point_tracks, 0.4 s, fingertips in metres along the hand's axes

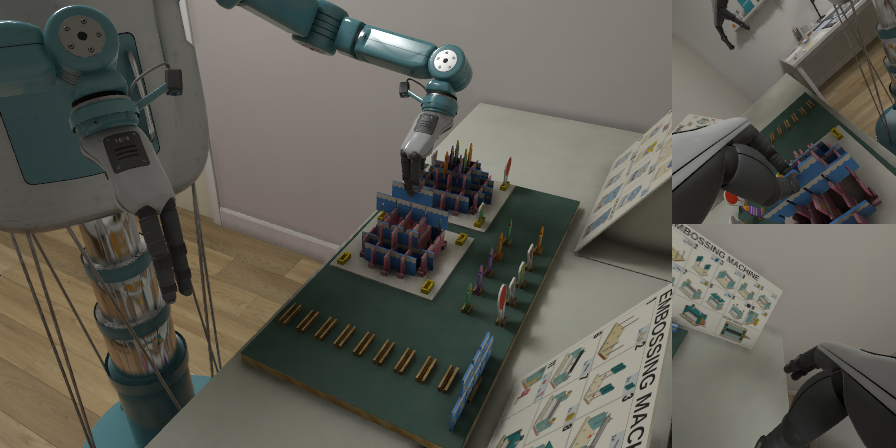R -184 34 634, 3 82 56, 48 49 -73, 96, tips 15 -12 123, 21 106 124, 4 106 125. L 140 -65 1084, -2 87 50, 45 -44 78, 0, tips 15 -40 124, 16 -53 125, 6 -44 63. Base. Camera 710, -3 -82 -56
0: (137.9, 154.0, 0.566)
1: (148.3, 227.8, 0.676)
2: (177.7, 285.4, 0.592)
3 thumb: (0.015, -0.012, 0.123)
4 index: (0.021, 0.106, 0.124)
5 middle: (0.004, 0.106, 0.125)
10: (417.9, 124.5, 1.025)
11: (413.9, 185.1, 1.092)
12: (410.1, 189.4, 1.077)
13 thumb: (0.015, -0.040, 0.124)
14 index: (0.016, -0.053, 0.125)
15 middle: (0.006, -0.044, 0.063)
base: (0.000, 0.000, 0.000)

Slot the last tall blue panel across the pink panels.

0: (137.9, 154.0, 0.566)
1: (148.3, 227.8, 0.676)
2: (177.7, 285.3, 0.591)
10: (418.4, 127.4, 1.027)
11: (414.1, 187.4, 1.096)
12: (410.3, 191.8, 1.080)
13 thumb: (0.016, -0.046, 0.122)
14 index: (0.017, -0.047, 0.123)
